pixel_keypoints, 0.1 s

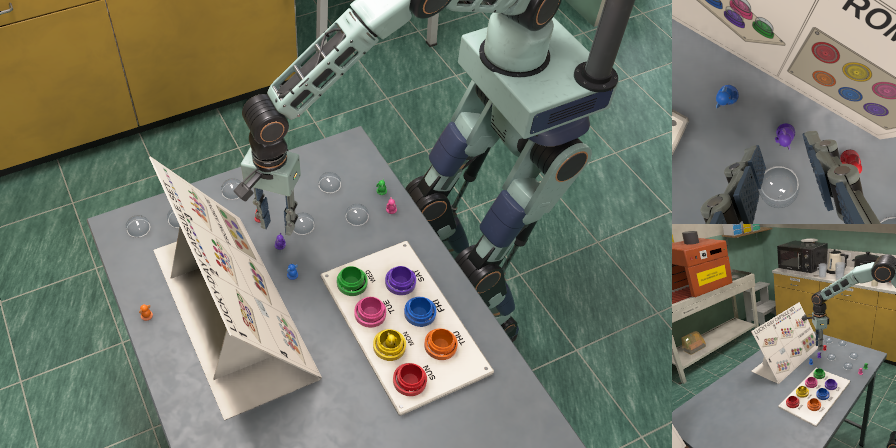R -118 -6 1637, 2 63 78, -94 -25 22, 40. Base. Camera 2160, 0 -62 -78

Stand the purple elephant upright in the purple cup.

R436435501454500501427489501 B500500500
